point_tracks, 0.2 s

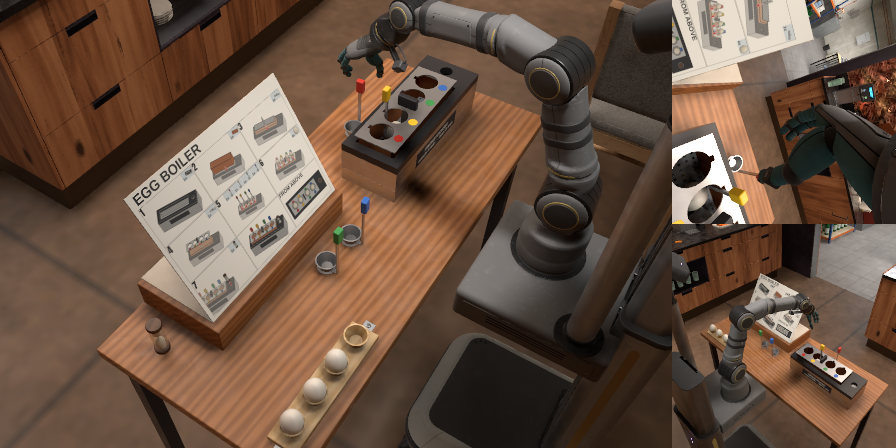R 59 -324 1425, 14 38 91, -97 -14 21, 53, tips 12 7 105, 18 72 105, 4 72 105. Base. Camera 1180, -1 -64 -77
0: (356.4, 35.7, 1.315)
1: (379.6, 73.0, 1.417)
2: (346.2, 69.8, 1.432)
3: (0.012, 0.007, 0.105)
4: (0.018, 0.072, 0.105)
5: (0.004, 0.072, 0.105)
base: (0.000, 0.000, 0.000)

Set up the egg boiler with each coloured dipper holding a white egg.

0: (339.9, 56.2, 1.280)
1: (361.0, 89.7, 1.389)
2: (325.8, 90.8, 1.394)
